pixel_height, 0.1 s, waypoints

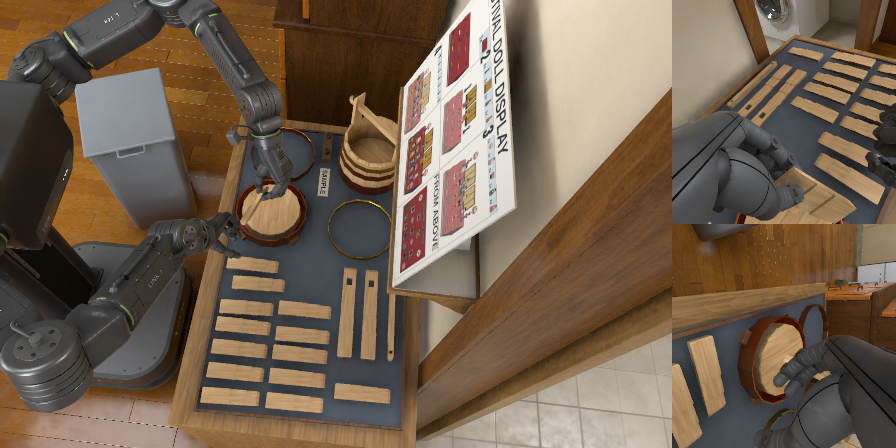R -147 1025 475, 61 78 -11, -16 26 95, 39, tips 12 14 105, 20 65 106, 5 65 105, -8 33 56, -17 33 50. L -92 979 579, -40 89 -20, -81 -24 54, 3, tips 13 -31 104, 20 -46 105, 6 -47 105, -9 -35 47, -18 -35 43. Base. Camera 1183, 6 89 46, 100 -6 0

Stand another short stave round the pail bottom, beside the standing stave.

R241246116520528555501t500499500i500500500m500500500r500500500l500500499 L249161197504554464497t501489496i499506498m499504498r501501501l500500500 B500500500
